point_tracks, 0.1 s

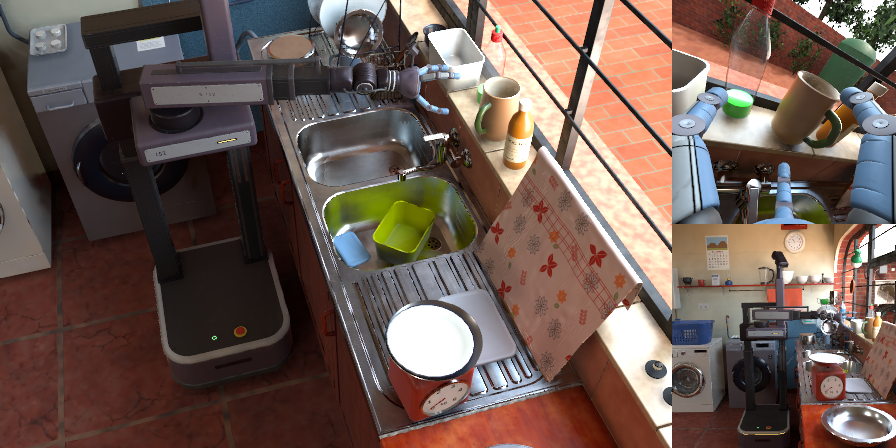R 324 -401 2120, 99 5 13, 5 78 -62, 135, tips 0 -76 147, 66 38 147, -65 38 147. Camera 1612, -3 -68 -73
0: (406.5, 81.2, 2.104)
1: (443.4, 66.8, 2.169)
2: (450.9, 102.5, 2.072)
3: (0.000, -0.076, 0.147)
4: (0.066, 0.038, 0.147)
5: (-0.065, 0.038, 0.147)

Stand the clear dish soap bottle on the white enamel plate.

0: (412.0, 71.7, 2.134)
1: (446.0, 58.4, 2.206)
2: (457.1, 90.2, 2.103)
4: (0.065, 0.038, 0.146)
5: (-0.065, 0.037, 0.147)
